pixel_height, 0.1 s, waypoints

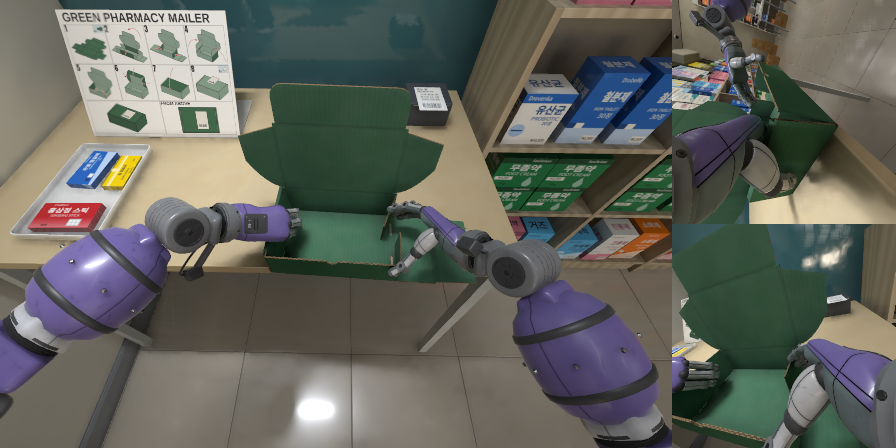R 106 472 306, -74 67 8, 10 -1 99, 96, tips 15 -22 118, 21 116 118, 4 116 119, -12 117 116. L -120 505 362, 2 76 65, -100 0 3, 16, tips 16 -32 124, 21 -64 125, 4 -63 124, -13 -64 121. Base. Head 0 54. Camera 545, 0 81 59, 100 0 0

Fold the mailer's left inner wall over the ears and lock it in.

R390239073498500500500t500500500i493498501m506503499r500500500 L274210090472500501520t499510500i500488500m500491501r500492500 B500499500 E501500
